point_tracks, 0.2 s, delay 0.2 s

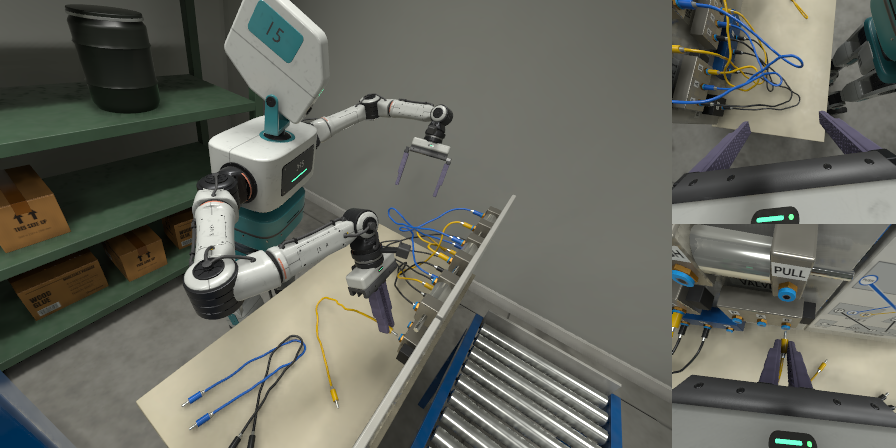R 118 235 720, 26 92 30, -61 40 -68, 12. L 291 -132 1115, -28 93 22, -91 -33 23, 128. Base. Camera 764, 14 -80 -59
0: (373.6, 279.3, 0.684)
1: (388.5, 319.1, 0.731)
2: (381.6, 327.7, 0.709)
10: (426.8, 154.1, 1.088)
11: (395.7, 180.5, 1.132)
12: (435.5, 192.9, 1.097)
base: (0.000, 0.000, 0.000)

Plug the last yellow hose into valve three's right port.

0: (379.2, 282.9, 0.678)
1: (392.7, 324.6, 0.721)
2: (388.6, 330.0, 0.707)
10: (426.8, 154.1, 1.088)
11: (395.7, 180.5, 1.132)
12: (435.5, 192.9, 1.098)
